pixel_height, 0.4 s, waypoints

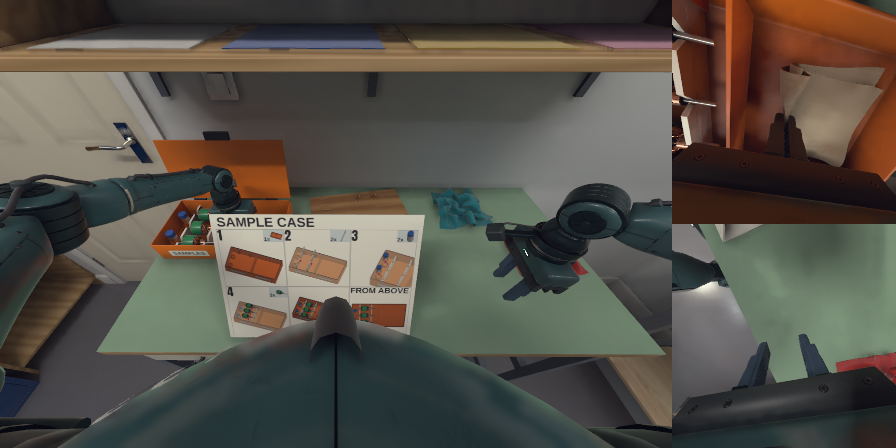R 349 425 218, -1 100 -1, 10 1 100, 41. L -286 546 456, 6 100 0, 100 -6 -2, 3. Base. Head 0 48. Camera 576, 0 74 67, 100 0 0

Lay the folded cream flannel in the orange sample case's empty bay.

R504282152 L242233023499500504497 B500500500 E500500
